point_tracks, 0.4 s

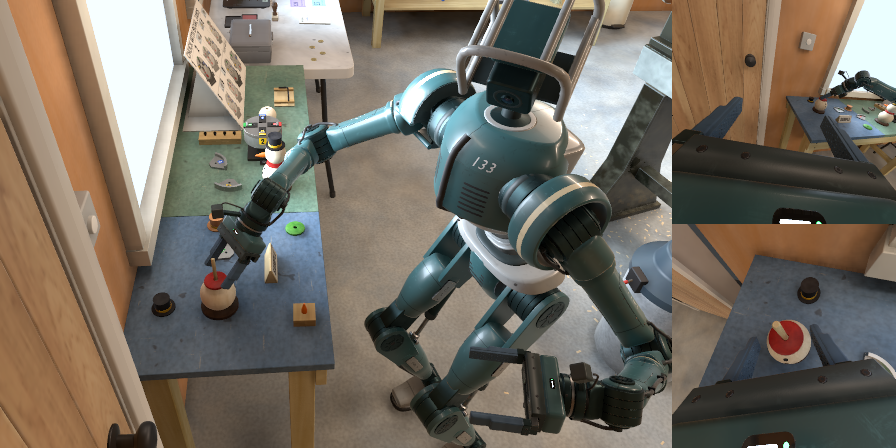R -257 106 1275, -56 80 23, -57 -57 59, 70. L 219 248 899, -98 -9 15, 17 -62 76, 110. Base. Camera 1057, 3 -74 -67
0: (246.3, 227.7, 1.247)
1: (227.3, 284.1, 1.249)
2: (208.9, 258.7, 1.302)
10: (557.3, 393.3, 0.881)
11: (476.0, 349.9, 0.948)
12: (477.1, 420.1, 0.849)
base: (0.000, 0.000, 0.000)

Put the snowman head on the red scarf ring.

0: (262.7, 193.9, 1.235)
1: (243.7, 251.8, 1.235)
2: (223.4, 224.8, 1.293)
10: (557.7, 392.9, 0.881)
11: (476.4, 349.5, 0.948)
12: (477.5, 419.7, 0.849)
